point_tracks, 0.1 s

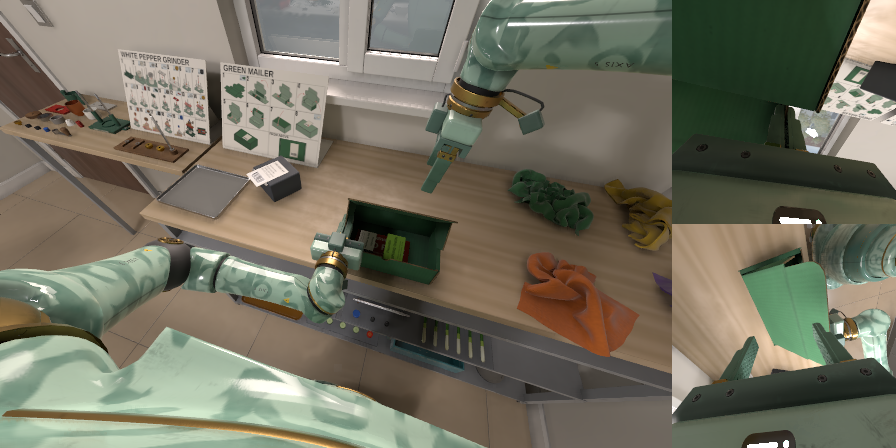R 181 -98 442, -12 62 77, -36 70 -62, 77. L 30 -9 582, 28 -73 62, -96 -20 19, 2. Base. Head 17 52. Camera 564, 0 -62 -78
0: (466.0, 107.6, 0.349)
1: (433.3, 157.8, 0.472)
2: (427.7, 186.5, 0.412)
10: (333.4, 259.1, 0.508)
11: (342.8, 218.5, 0.584)
12: (351.4, 220.2, 0.580)
base: (0.000, 0.000, 0.000)
head: (0.299, 0.899)

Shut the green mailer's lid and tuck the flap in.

0: (439.6, 102.7, 0.363)
1: (417.7, 154.7, 0.484)
2: (413.3, 182.1, 0.422)
10: (333.4, 259.0, 0.508)
11: (343.2, 218.6, 0.585)
12: (351.0, 220.1, 0.581)
head: (0.296, 0.899)
